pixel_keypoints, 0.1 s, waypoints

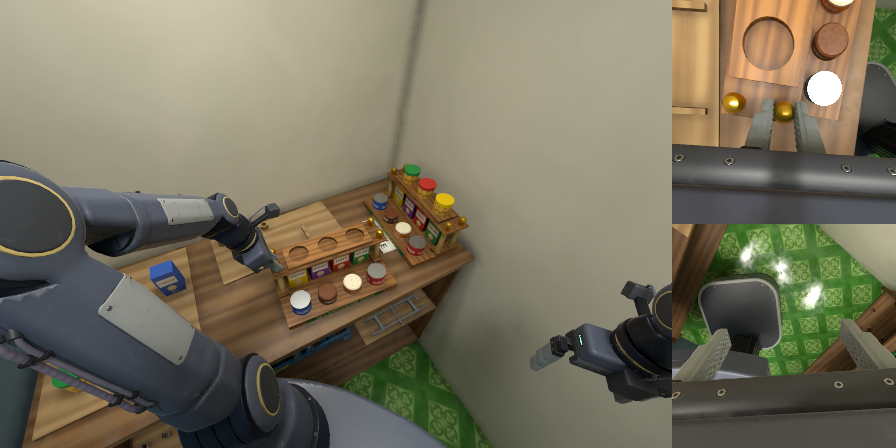R 397 252 441, 0 69 72, 92 28 -27, 110. L -154 98 679, 33 51 79, 46 65 -61, 20. Base. Head 23 46. Camera 727, 0 -69 -73

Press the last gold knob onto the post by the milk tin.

R799691498 L411526506440563514438554496 E499500
